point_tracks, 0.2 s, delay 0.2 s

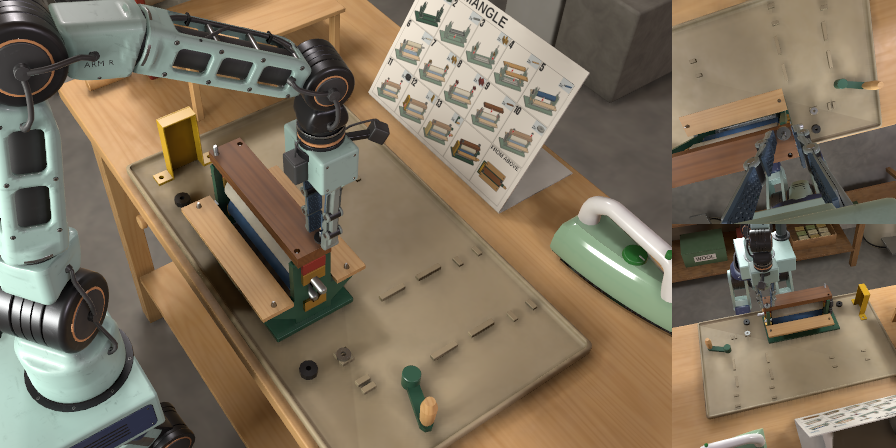R -21 5 1182, -1 66 75, 55 63 -55, 30. Base. Camera 1112, 0 -66 -75
0: (320.3, 168.1, 1.092)
1: (311.7, 215.6, 1.196)
2: (330.0, 236.8, 1.169)
base: (0.000, 0.000, 0.000)

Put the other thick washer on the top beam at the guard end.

0: (325.5, 166.1, 1.058)
1: (312.0, 214.9, 1.162)
2: (341.2, 237.2, 1.134)
